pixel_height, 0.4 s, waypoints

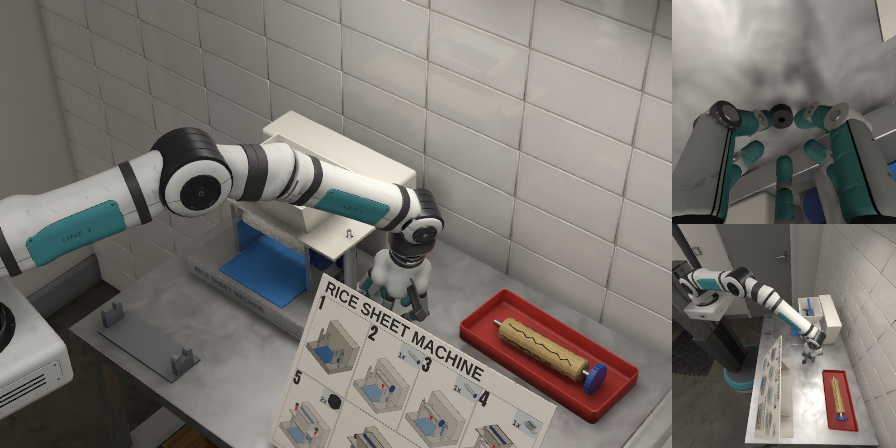R 62 1381 1405, -15 97 18, -74 -23 63, 43, tips 0 -29 146, 28 -9 146, 18 24 146, -17 24 147, -29 -9 146. Base. Camera 1438, -2 65 76, 100 3 0

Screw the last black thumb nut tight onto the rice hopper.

R389321019500499500501t500500500i500500500m501500500r501500500l500500500 B500500500
